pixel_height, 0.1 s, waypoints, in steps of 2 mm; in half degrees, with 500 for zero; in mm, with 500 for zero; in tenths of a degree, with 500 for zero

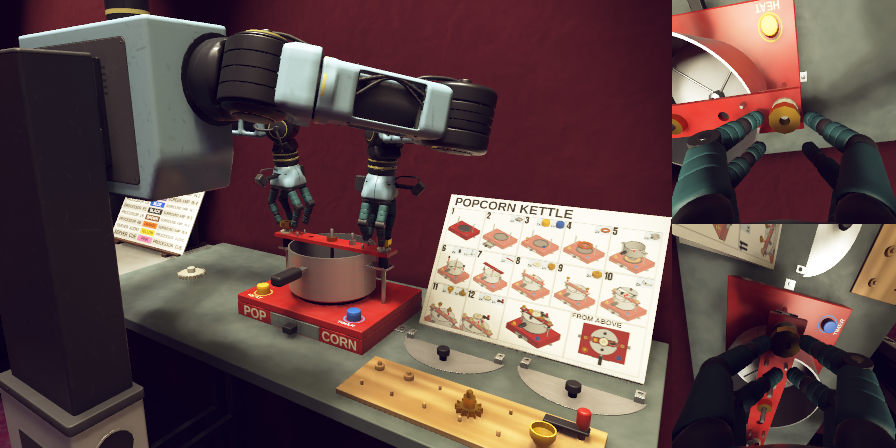R 81 281 995, -7 100 3, -35 1 -94, 25, tips 19 -19 131, 19 22 131, -19 10 128, -19 -9 128. L -110 280 1157, 6 100 6, -72 0 69, 40, tips 19 28 131, 19 -28 131, -19 -28 131, -19 28 131. Base. Camera 1301, 0 25 97, 100 1 0

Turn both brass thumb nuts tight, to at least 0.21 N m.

R375235510500500500485t500507498i500488496m500501500r500499501 L291218510499500500499t500498500i500502500m500503500r500495500 B500500500
